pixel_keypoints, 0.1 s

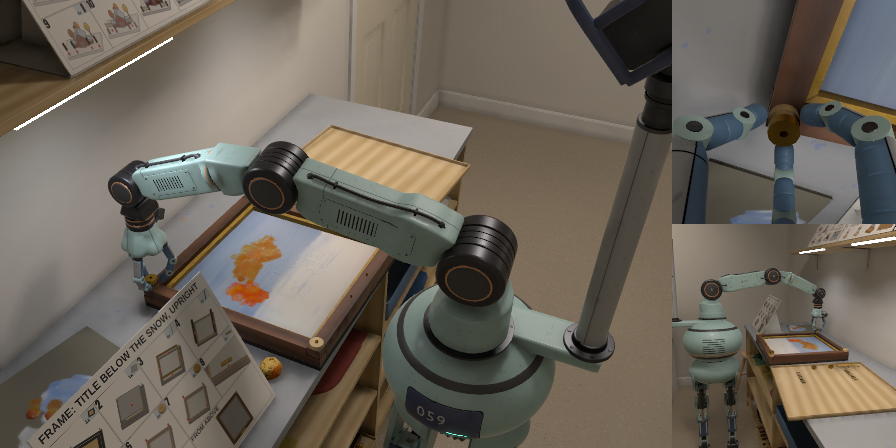R -410 120 1593, -1 80 60, 76 39 -52, 33, tips 0 -24 147, 21 12 146, -21 12 146. Base. Camera 1110, 1 -81 -59

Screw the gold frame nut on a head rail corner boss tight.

R308515500307570501324588499t500500500i500500500m500500500
